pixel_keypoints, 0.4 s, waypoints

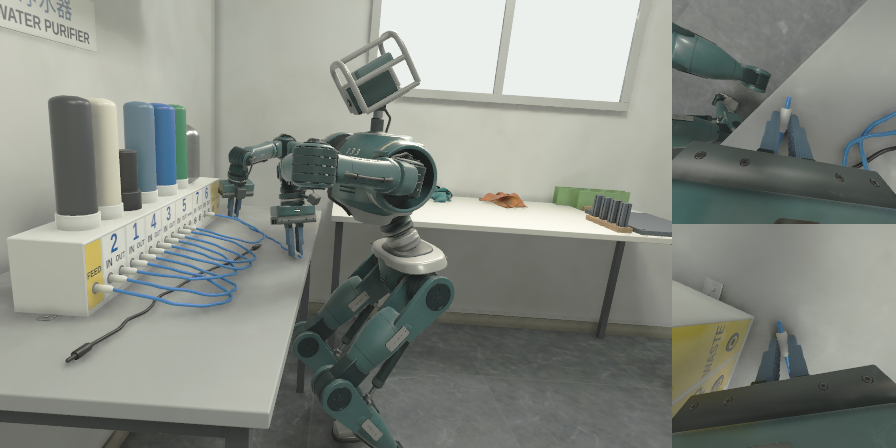R -358 -37 1537, -21 88 43, 81 -9 58, 12. L -106 71 1152, 6 100 4, -84 7 -54, 12. Base. Camera 363, 7 -97 -23

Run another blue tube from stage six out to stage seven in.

R402398479394448479398447476 L450422505444490507452490496 B500500500
